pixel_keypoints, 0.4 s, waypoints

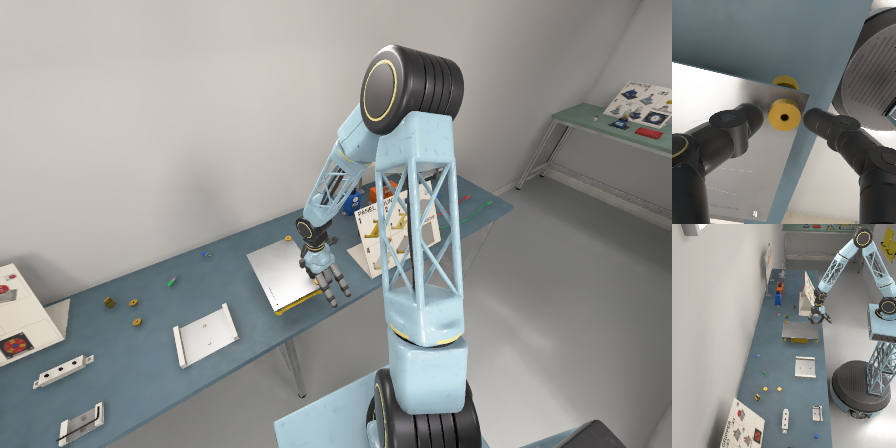R -67 201 968, -1 74 67, 69 49 -54, 33, tips 0 -29 176, 30 124 157, 0 26 178, -30 122 159. Base. Camera 927, 0 -74 -68

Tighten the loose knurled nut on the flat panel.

R479548500477575497484586503t500504500i500500500m500495500r500503498 B500500500
